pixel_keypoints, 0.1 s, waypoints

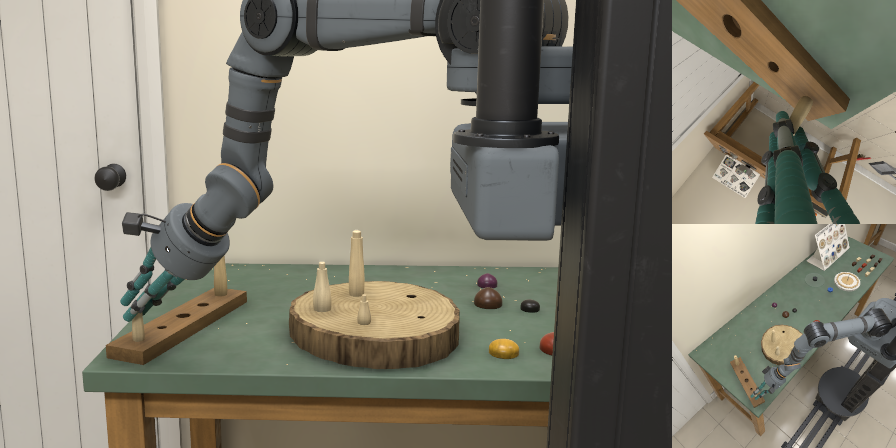R -316 130 1145, -62 62 48, 63 76 -17, 17. Base. Camera 1274, 0 -98 -22

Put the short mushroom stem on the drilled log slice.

R337539497295601496302615498
